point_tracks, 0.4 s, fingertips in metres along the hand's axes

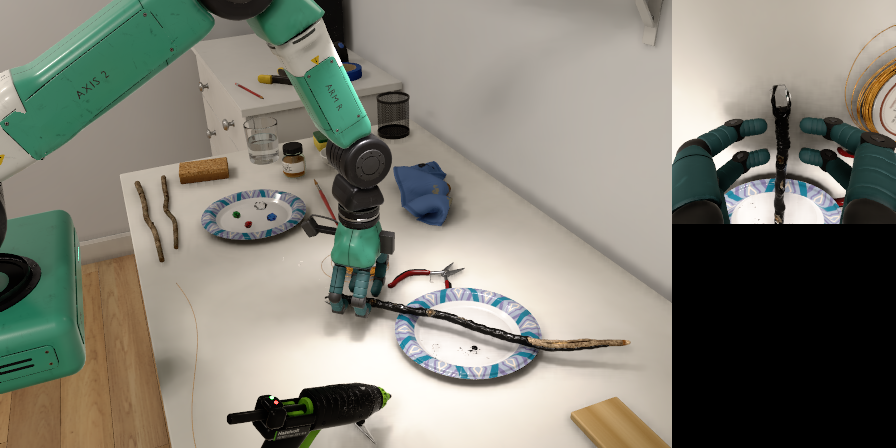R 37 123 1030, 2 87 50, 35 -47 81, 31, tips 18 -24 130, 18 24 130, -18 24 130, -18 -23 130. Camera 627, -6 -87 -49
0: (358.1, 236.1, 0.971)
1: (353.4, 311.4, 1.010)
2: (363.8, 292.7, 1.051)
3 thumb: (0.018, -0.024, 0.130)
4 index: (0.018, 0.024, 0.130)
5 middle: (-0.018, 0.024, 0.130)
6 ring: (-0.018, -0.023, 0.130)

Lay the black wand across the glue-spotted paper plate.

0: (350.7, 204.2, 0.940)
1: (342.8, 288.7, 0.968)
2: (360.1, 260.1, 1.033)
3 thumb: (0.018, -0.039, 0.141)
4 index: (0.018, 0.040, 0.142)
5 middle: (-0.018, 0.040, 0.142)
6 ring: (-0.018, -0.040, 0.142)
